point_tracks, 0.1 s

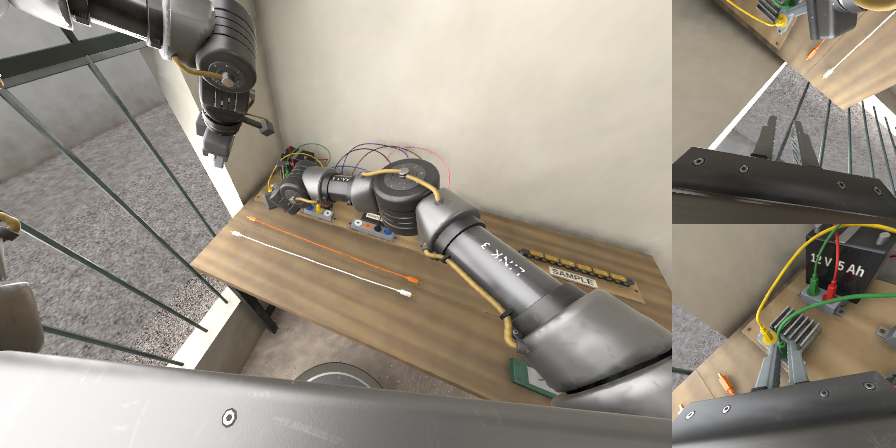R -190 -94 755, -35 -12 93, 89 -36 29, 11. L -281 -160 546, -46 34 82, -4 91 -40, 21. Base. Camera 578, 0 -63 -78
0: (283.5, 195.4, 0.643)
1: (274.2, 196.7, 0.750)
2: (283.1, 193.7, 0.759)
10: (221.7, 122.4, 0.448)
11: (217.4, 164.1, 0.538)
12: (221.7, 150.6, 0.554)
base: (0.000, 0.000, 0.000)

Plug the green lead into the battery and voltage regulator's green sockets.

0: (283.0, 194.0, 0.642)
1: (275.7, 195.9, 0.751)
2: (281.4, 193.9, 0.757)
10: (222.0, 122.1, 0.450)
11: (217.7, 163.8, 0.540)
12: (222.0, 150.4, 0.557)
